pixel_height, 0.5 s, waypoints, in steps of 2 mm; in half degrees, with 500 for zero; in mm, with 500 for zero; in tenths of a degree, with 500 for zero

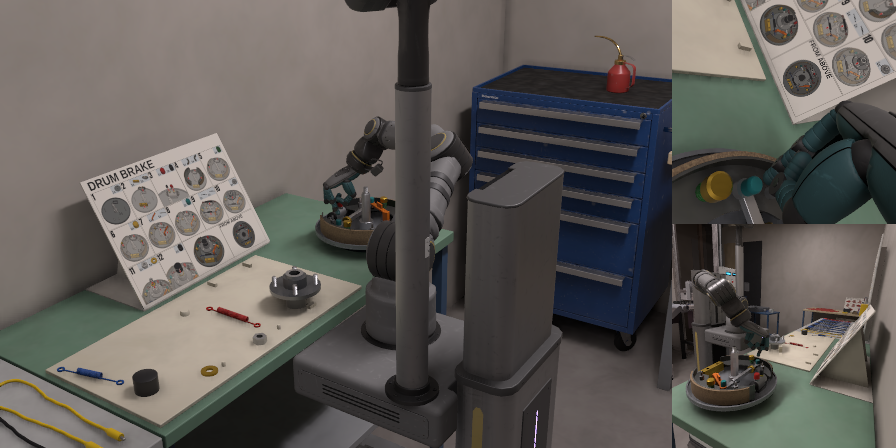R -19 732 1843, 0 100 0, -100 0 4, 0, tips 18 37 67, 14 40 105, 5 36 63. Base. Camera 1689, -1 38 92, 100 3 0

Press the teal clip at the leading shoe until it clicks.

R338216470t501500500i500500500m500500500 B500500500
